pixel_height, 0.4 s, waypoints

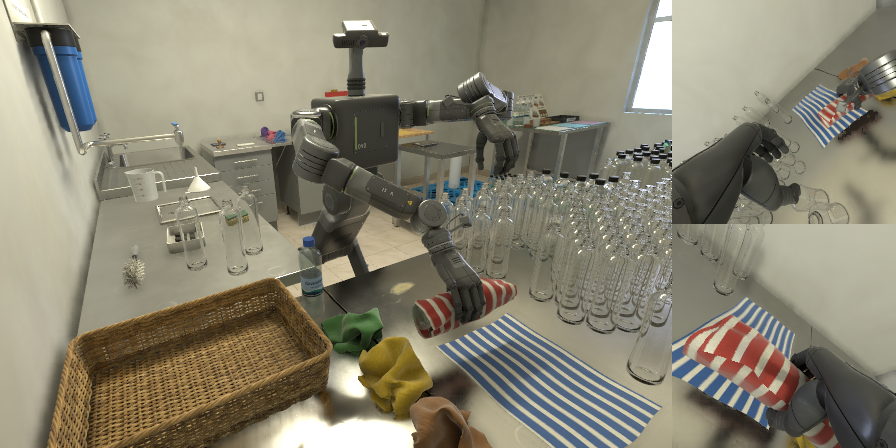R 267 498 678, 3 100 -7, 44 -7 -90, 44, tips 18 15 124, 21 76 125, 4 74 125, -13 75 122, -28 78 109. L 404 242 948, 0 100 0, -37 0 93, 46, tips 15 -16 125, 21 -77 125, 4 -78 126, -13 -78 122, -28 -80 109. Base. Camera 604, -2 38 93, 100 4 0

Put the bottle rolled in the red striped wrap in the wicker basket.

R446290157500515501486t501532492i500479495m501493498r500495499l501498500 L489167363500500500501t500500500i500499500m500499500r500499500l500500500 B499500500
